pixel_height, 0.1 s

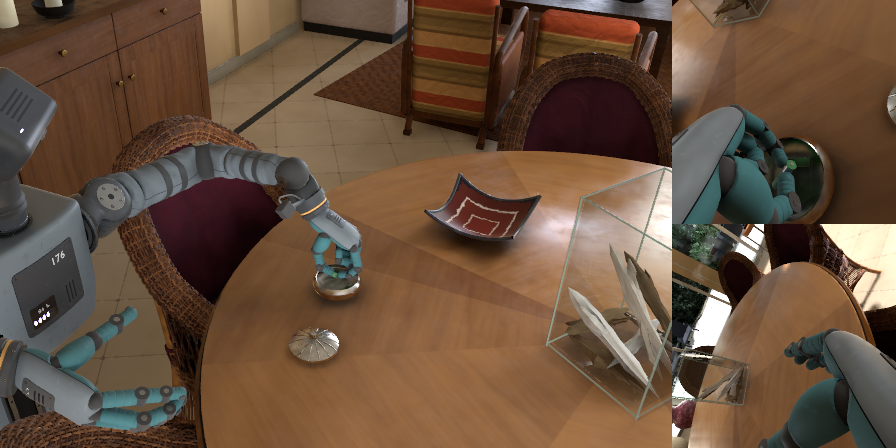R -204 548 566, 76 8 64, 57 37 -73, 96, tips 15 -12 123, 21 106 124, 4 106 125, -13 107 122, -28 104 102. L 10 811 1055, -6 99 -12, -97 -3 24, 0, tips 18 -34 107, 19 -55 108, 7 -44 66, -10 -41 59, -21 -41 53. Camera 846, 1 55 84, 100 -1 0

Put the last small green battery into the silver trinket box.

R150354298500500500500 L335281025501500502499t500497499i501504498m500500499r500500500l500500500
